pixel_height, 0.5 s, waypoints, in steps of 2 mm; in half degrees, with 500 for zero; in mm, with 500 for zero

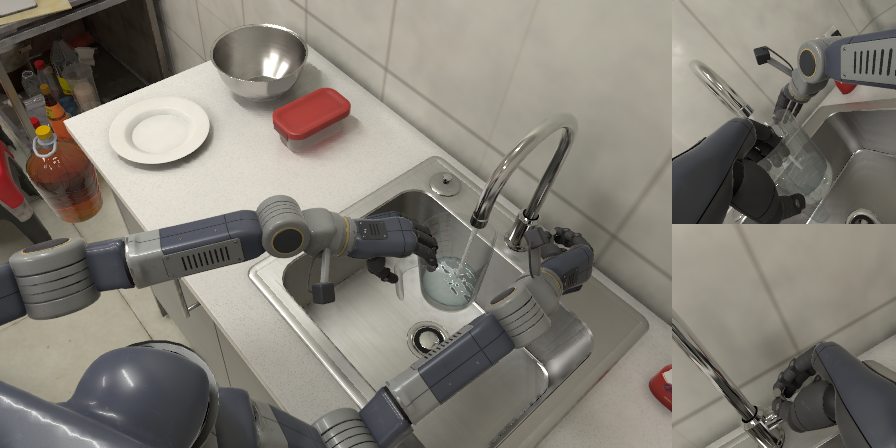R 397 745 577, 3 45 89, 99 -10 1, 6, tips 14 39 124, 21 58 125, 4 62 126, -13 53 122, -28 55 110. L 151 740 499, 47 88 9, -87 48 -13, 44, tips 16 -15 124, 21 -78 125, 4 -71 126, -12 -73 122, -27 -84 109. Camera 1783, 3 78 62, 100 -4 0

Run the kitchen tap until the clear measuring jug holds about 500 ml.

R549236519500499501494t507521491i499488496m500485493r500500500l500500500 L410268522500500499485t502453481i500520496m500519493r500506499l500503500
